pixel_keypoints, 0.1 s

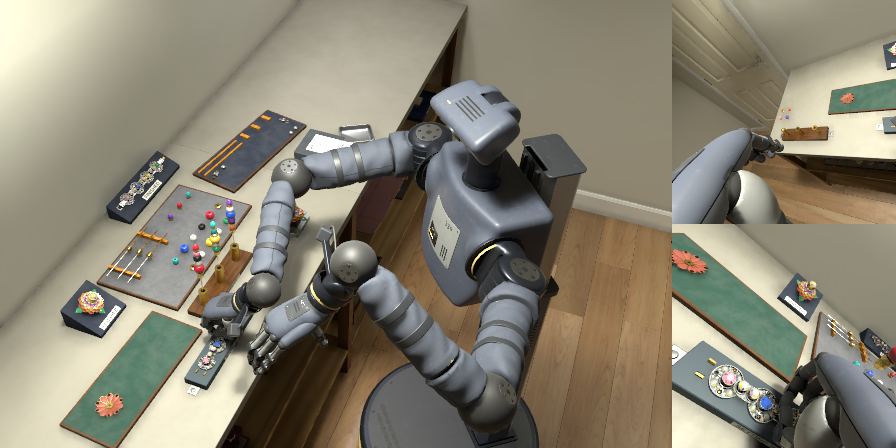R -263 257 1740, -5 72 70, -93 -30 24, 0, tips 17 41 105, 20 50 106, 7 45 63, -10 43 56, -22 42 51. L -79 211 1288, -1 72 69, 96 -18 21, 96, tips 15 12 123, 21 -106 124, 4 -106 125, -13 -107 122, -28 -104 102. Base. Camera 1420, 1 -72 -69

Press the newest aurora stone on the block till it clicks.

R382617501390669501382665501t503513493i502488493m500500500r500500500l501499501 L448618500483675500417697500 B500500500
